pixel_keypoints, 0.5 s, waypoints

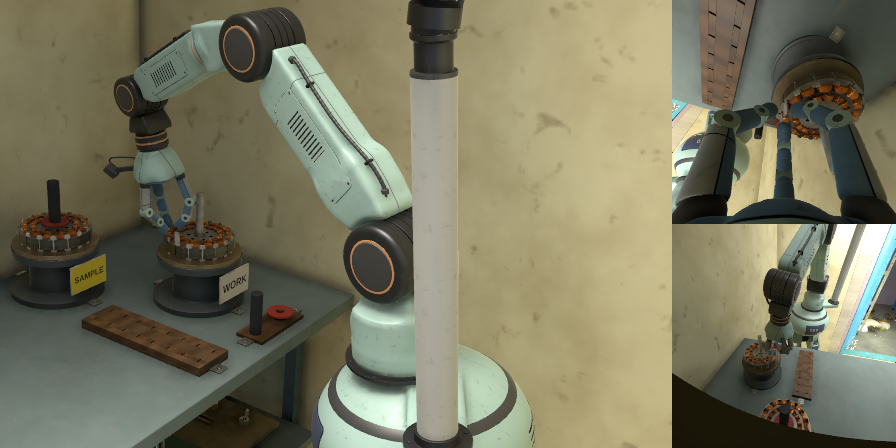R -314 -2 1653, 14 93 35, 57 -36 74, 19, tips 0 -17 146, 15 9 146, -15 9 146. Base. Camera 806, 7 -93 -37

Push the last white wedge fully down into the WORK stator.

R313415499325510499337495504t500500500i500500500m499500500
